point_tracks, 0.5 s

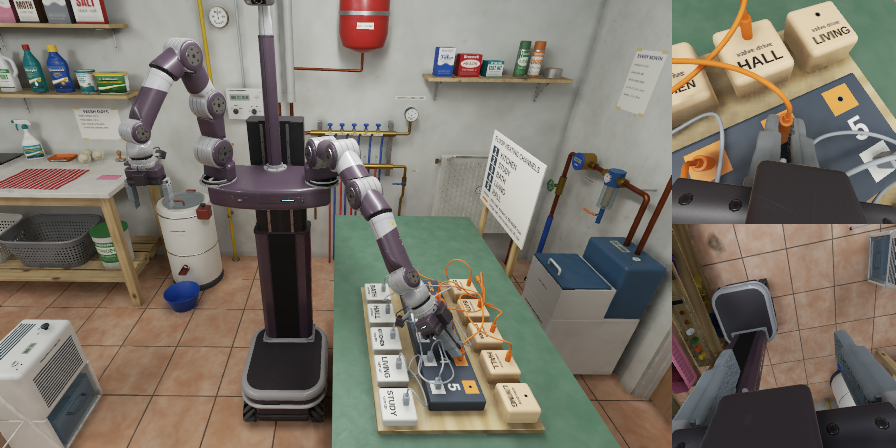R -561 -61 1144, -1 88 48, -100 -1 0, 94. L 310 325 962, 59 80 -3, -57 39 -72, 12. Base. Camera 823, 1 -88 -48
0: (142.9, 166.1, 1.086)
1: (170.8, 203.5, 1.145)
2: (133.5, 203.0, 1.144)
10: (427.3, 311.3, 0.966)
11: (453.3, 353.0, 0.951)
12: (457.3, 345.2, 0.974)
base: (0.000, 0.000, 0.000)

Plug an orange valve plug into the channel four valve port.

0: (142.9, 166.1, 1.086)
1: (170.7, 203.5, 1.144)
2: (133.4, 203.1, 1.144)
10: (425.7, 314.7, 0.973)
11: (452.6, 354.4, 0.962)
12: (455.1, 349.4, 0.977)
